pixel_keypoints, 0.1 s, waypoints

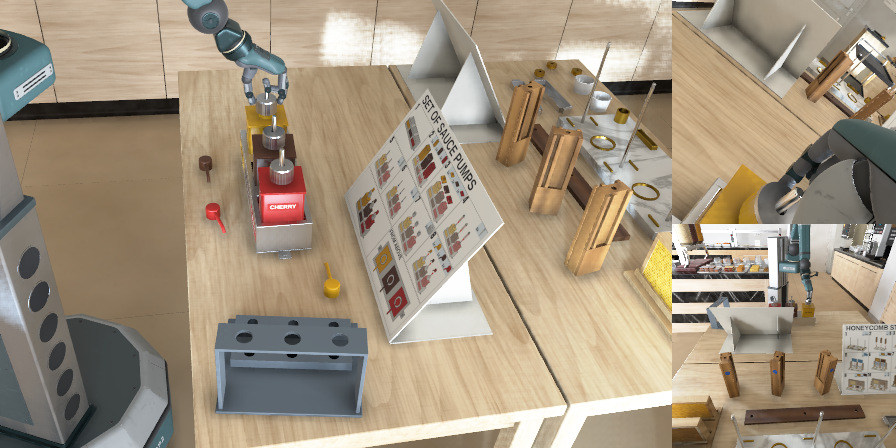R -148 -268 1471, -8 71 70, 98 -6 17, 28, tips 17 17 124, 14 75 125, 6 45 70. Base. Camera 1723, 7 -77 -64

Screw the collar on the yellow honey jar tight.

R431239500418314500442313500t485500500i514499500m500500499 B500500500
